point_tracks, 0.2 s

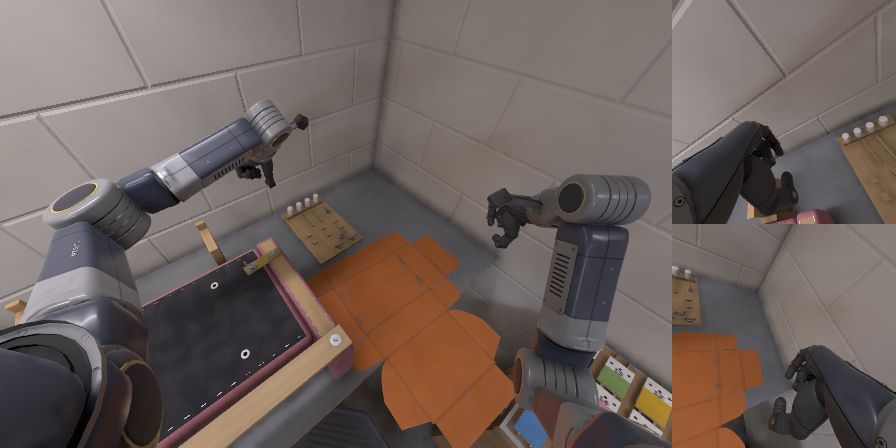R 351 21 564, 0 67 74, 16 -73 66, 17, tips 17 24 106, 17 70 108, 6 43 74, -10 40 66, -21 39 59. L -198 -113 684, 0 67 74, 72 51 -46, 14, tips 17 -27 106, 17 -67 108, 6 -44 74, -10 -40 66, -21 -39 60. Base. Camera 738, 0 -66 -75
0: (520.7, 191.7, 0.475)
1: (493.3, 238.8, 0.552)
2: (489.1, 226.2, 0.576)
3: (0.017, 0.024, 0.106)
4: (0.017, 0.070, 0.108)
5: (0.006, 0.043, 0.074)
6: (-0.010, 0.040, 0.066)
7: (-0.021, 0.039, 0.059)
10: (251.6, 141.4, 0.595)
11: (266.3, 184.2, 0.676)
12: (259.0, 178.7, 0.692)
13: (0.017, -0.027, 0.106)
14: (0.017, -0.067, 0.108)
15: (0.006, -0.044, 0.074)
16: (-0.010, -0.040, 0.066)
17: (-0.021, -0.039, 0.060)
base: (0.000, 0.000, 0.000)

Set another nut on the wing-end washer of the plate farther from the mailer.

0: (521.2, 191.9, 0.474)
1: (493.8, 239.1, 0.551)
2: (489.5, 226.4, 0.576)
3: (0.018, 0.024, 0.106)
4: (0.016, 0.069, 0.107)
6: (-0.010, 0.041, 0.066)
10: (251.6, 141.4, 0.594)
11: (266.4, 184.2, 0.675)
12: (259.1, 178.8, 0.691)
13: (0.017, -0.026, 0.106)
15: (0.006, -0.044, 0.075)
17: (-0.020, -0.039, 0.060)
base: (0.015, -0.015, -0.096)
